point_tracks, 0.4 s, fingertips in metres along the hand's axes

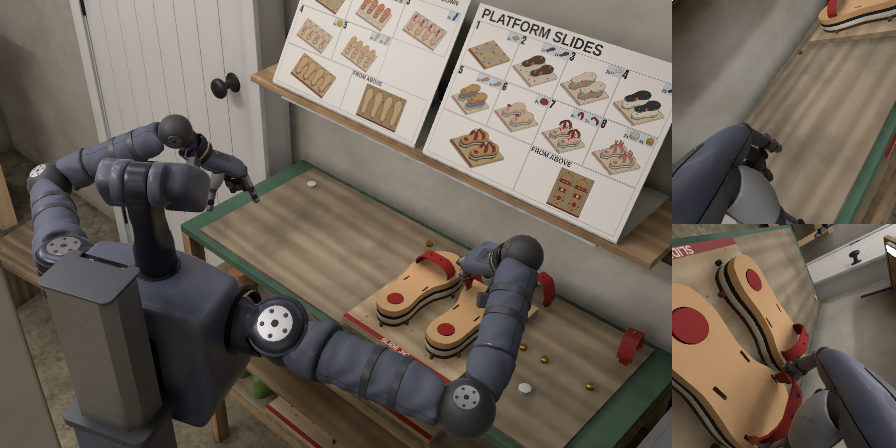R 303 127 1665, 30 53 79, -72 -41 56, 83, tips 15 0 124, 23 99 126, 6 96 126, -10 43 55, -22 42 50. L -234 -50 1881, 1 81 59, -96 18 -23, 63, tips 15 6 124, 15 -100 125, 6 -43 74, -10 -41 66, -22 -39 60. Base. Camera 1991, -1 -81 -59
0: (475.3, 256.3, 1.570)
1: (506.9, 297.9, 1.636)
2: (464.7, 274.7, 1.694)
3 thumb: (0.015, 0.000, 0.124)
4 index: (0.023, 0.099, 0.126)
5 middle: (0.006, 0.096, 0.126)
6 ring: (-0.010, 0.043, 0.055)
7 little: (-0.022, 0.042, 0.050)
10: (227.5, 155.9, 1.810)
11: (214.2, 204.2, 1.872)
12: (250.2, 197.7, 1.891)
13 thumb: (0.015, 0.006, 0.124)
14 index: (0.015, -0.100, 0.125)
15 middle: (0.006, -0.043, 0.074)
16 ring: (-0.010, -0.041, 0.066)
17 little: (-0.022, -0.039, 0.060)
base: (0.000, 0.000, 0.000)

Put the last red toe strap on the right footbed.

0: (475.1, 260.2, 1.576)
1: (503.5, 299.8, 1.646)
2: (467.4, 279.8, 1.695)
3 thumb: (0.015, 0.012, 0.125)
4 index: (0.023, 0.096, 0.127)
5 middle: (0.006, 0.089, 0.125)
6 ring: (-0.010, 0.043, 0.056)
7 little: (-0.021, 0.041, 0.051)
10: (227.4, 156.0, 1.810)
11: (214.1, 204.3, 1.872)
12: (250.1, 197.7, 1.891)
13 thumb: (0.015, 0.007, 0.124)
14 index: (0.015, -0.100, 0.126)
15 middle: (0.006, -0.044, 0.074)
17 little: (-0.021, -0.039, 0.060)
